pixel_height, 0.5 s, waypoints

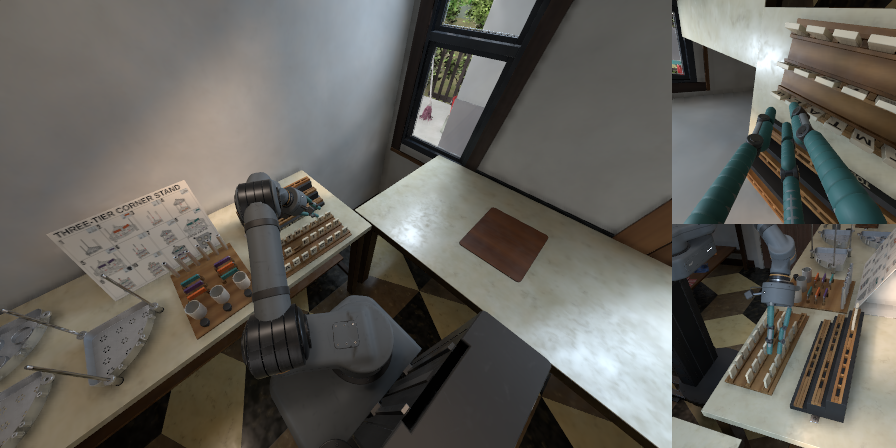R -92 722 690, 45 78 44, 23 38 -90, 26. Base. Camera 828, 0 76 65, 100 0 0

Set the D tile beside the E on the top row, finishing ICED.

R333217079494501493500 B500500500
